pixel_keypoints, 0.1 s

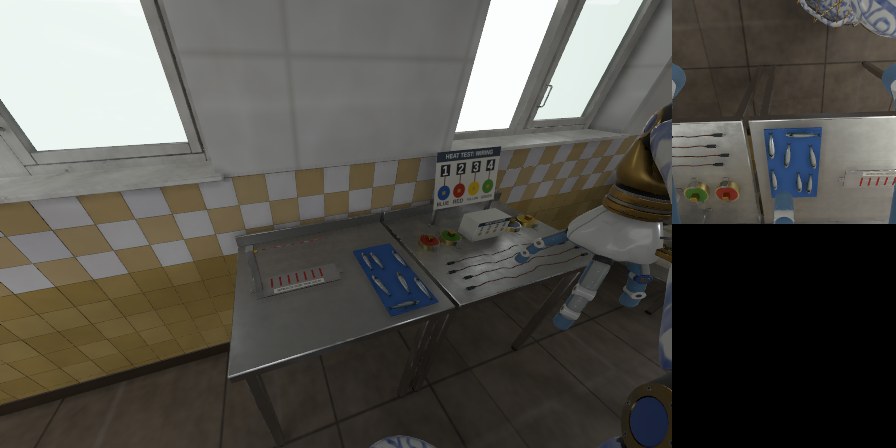R 388 108 374, 0 84 54, -97 -14 21, 142, tips 0 -82 147, 71 41 147, -71 41 147. Base. Camera 1578, 0 -84 -54

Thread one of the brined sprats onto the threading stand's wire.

B501500502
